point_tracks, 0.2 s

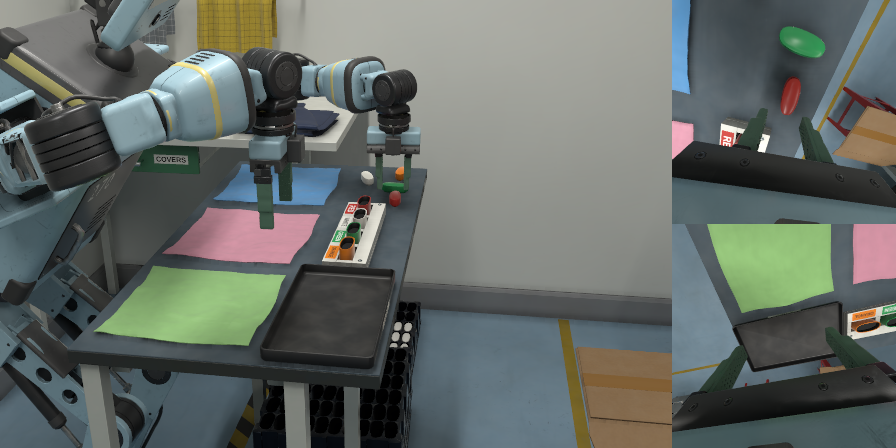R -92 -27 1270, 2 93 38, 18 -37 91, 110. L 123 -88 1765, 1 92 38, 99 3 -10, 46. Base. Camera 642, -2 -93 -38
0: (272.2, 130.7, 1.225)
1: (265.0, 221.2, 1.211)
2: (285.3, 191.4, 1.330)
10: (393.0, 128.4, 1.719)
11: (407.3, 182.7, 1.762)
12: (376.9, 181.9, 1.768)
base: (0.000, 0.000, 0.000)

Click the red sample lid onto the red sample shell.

0: (272.2, 130.7, 1.225)
1: (265.0, 221.2, 1.211)
2: (285.4, 191.4, 1.330)
10: (395.5, 126.9, 1.737)
11: (409.7, 180.6, 1.780)
12: (379.6, 179.9, 1.786)
